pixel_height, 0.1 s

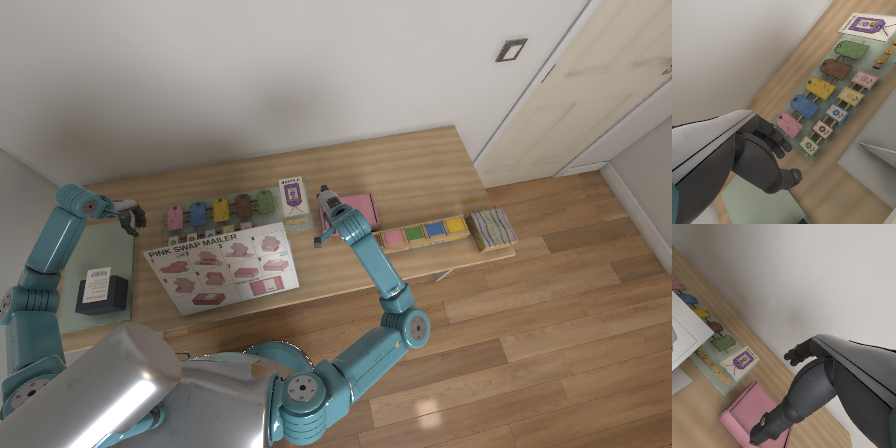R -8 835 415, -6 99 16, -34 -17 93, 96, tips 15 -12 123, 21 106 124, 4 106 125. L -604 914 391, 4 92 -40, 5 -40 -92, 28, tips 15 -26 124, 21 -69 126, 4 -69 125. Base. Camera 1151, 2 91 41, 100 -2 0

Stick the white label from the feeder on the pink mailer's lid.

R326212315t500501500i501500500m500500500 L123234218491495502499t500500500i500501499m500500500
